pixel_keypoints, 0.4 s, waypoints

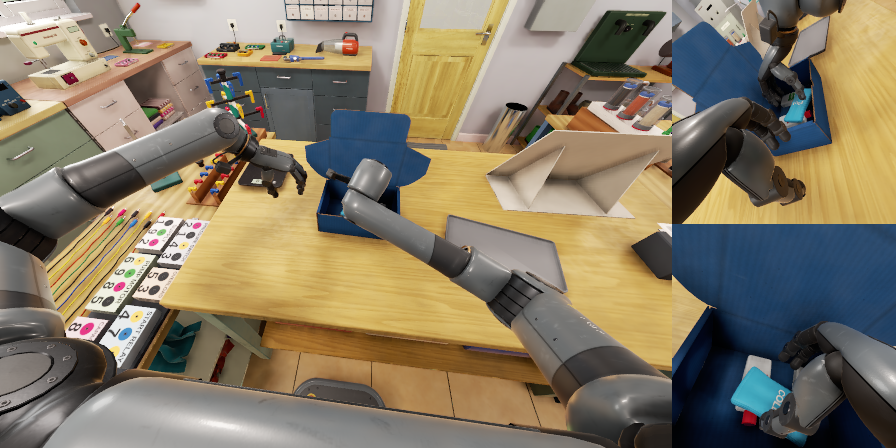R 70 -66 688, -18 55 81, 46 -68 57, 67, tips 17 5 123, 27 88 125, 6 89 124, -16 89 121. L -136 -93 623, 8 63 77, -97 23 -9, 51, tips 17 -13 124, 27 -81 125, 6 -81 124, -16 -81 121. Base. Head 7 50. Camera 563, 0 -64 -77

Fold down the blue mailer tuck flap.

R537411464519470471528446467t500506500i500495500m500496500r500496500 L439383483442447482464437486t500497500i500503500m500503501r500503500 B500500500
